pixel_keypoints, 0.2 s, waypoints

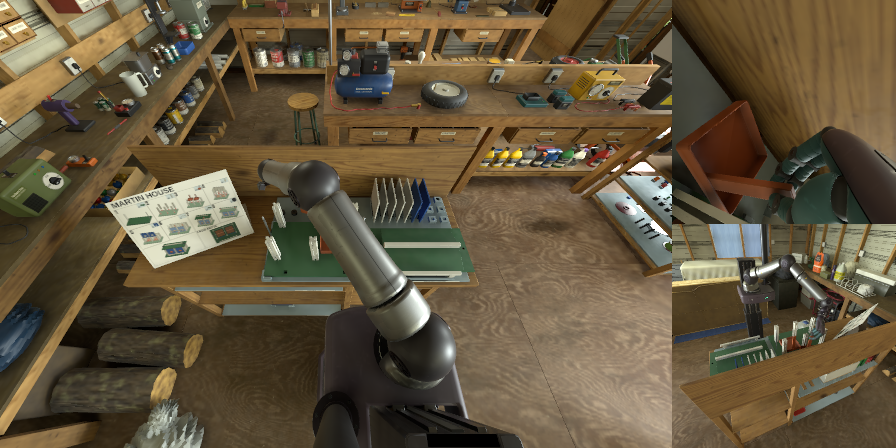R -95 -121 923, 55 62 56, 15 -73 66, 1, tips 16 39 123, 23 57 125, 4 54 125, -9 41 57, -19 35 60. Base. Head 0 56. Camera 887, 0 -56 -83

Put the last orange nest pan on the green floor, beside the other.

R449404447471440455471438447t502530484i497482492m501484491r500500500l501500500
